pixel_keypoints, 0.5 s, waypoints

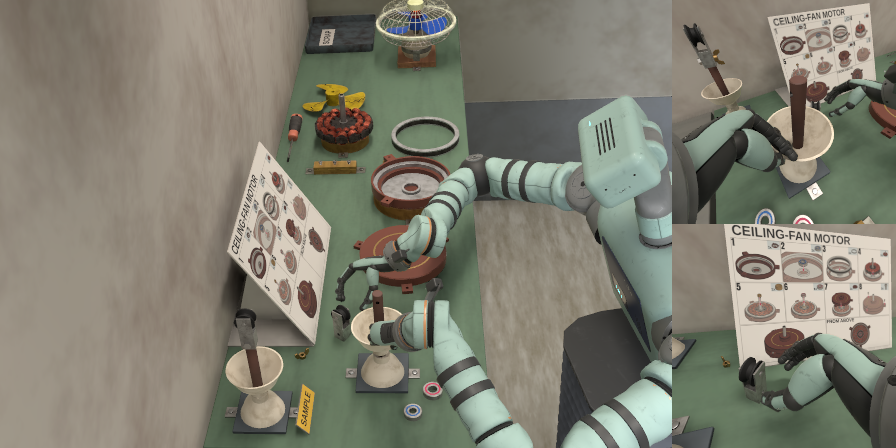R 33 156 1730, -35 93 4, -79 -32 53, 43, tips 12 12 104, 18 67 106, 4 67 106. L 106 207 1547, 27 29 92, 96 -8 -25, 0, tips -2 -41 100, 16 -31 99, 4 -49 107. Base. Camera 1224, -8 -80 -60

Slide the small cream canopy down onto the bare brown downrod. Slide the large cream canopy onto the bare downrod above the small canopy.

R536531501528621500503604500t500500500i500500500 L543653503563672503552672502t515483493i499508495m500510495 B500500500
